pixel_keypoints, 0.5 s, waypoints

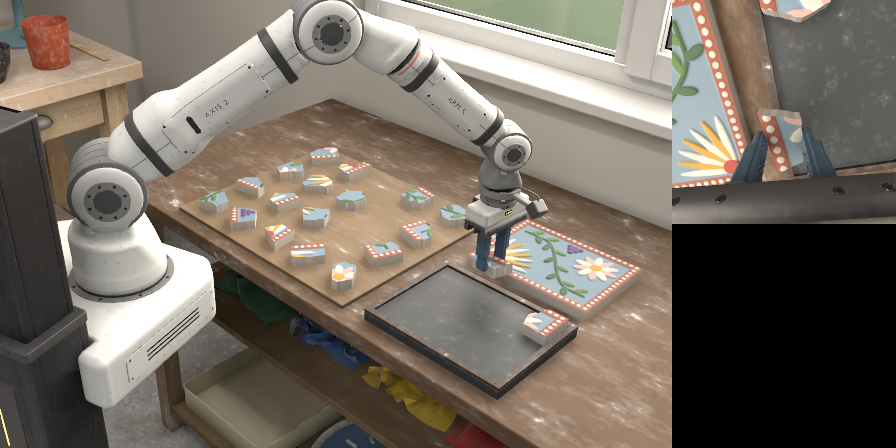R 276 62 1464, -1 86 51, -78 32 -54, 35. Base. Camera 873, 1 -86 -51

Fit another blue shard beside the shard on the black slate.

R696504459696587458678600463 B500500500
